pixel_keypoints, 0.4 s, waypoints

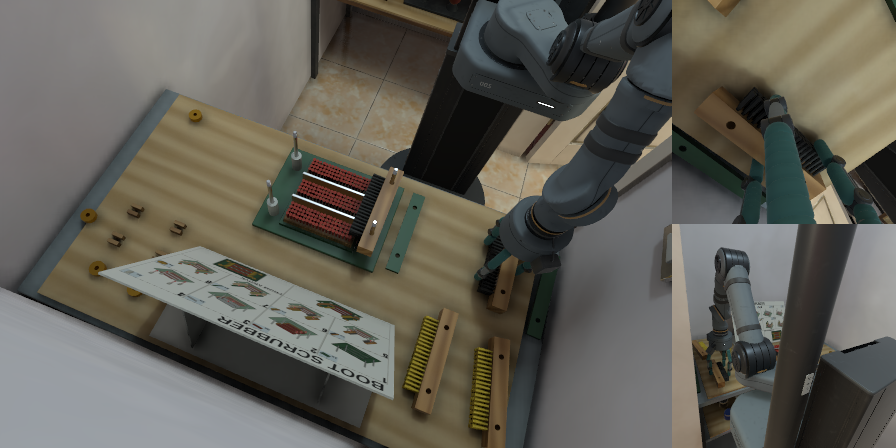R 326 77 870, -5 41 91, -93 -36 11, 80. Base. Camera 838, 5 -41 -91

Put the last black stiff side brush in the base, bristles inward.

R706459320695527339649486350 B500500500
